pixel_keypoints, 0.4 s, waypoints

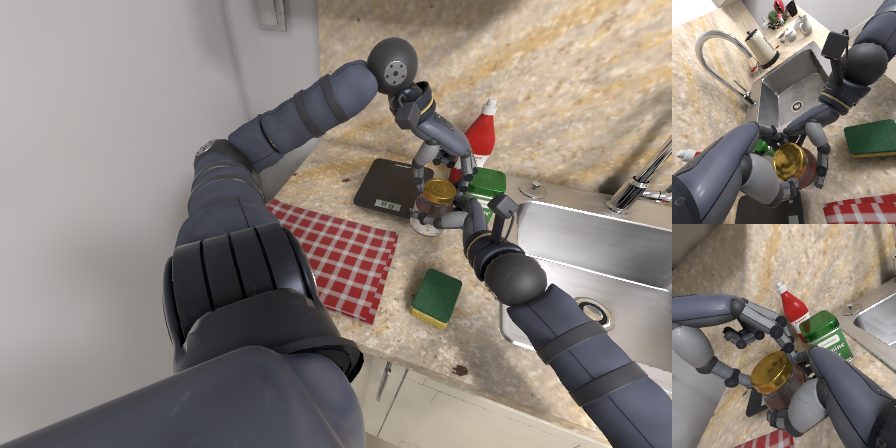R 181 -34 591, -68 -23 70, 70 -50 51, 55, tips 15 13 124, 21 82 125, 4 84 125, -13 86 122, -27 84 109. L 183 -69 550, 0 71 70, -100 -6 6, 50, tips 15 -22 124, 24 -88 126, 6 -86 125, -10 -40 63, -21 -39 57. Camera 492, 0 -71 -70

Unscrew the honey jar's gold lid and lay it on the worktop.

R653492498581484506598463493t502551481i499470493m501482496r500491500l502496500 L616350495587449476609436517t506452477i498528497m500530492r500500495l501500497
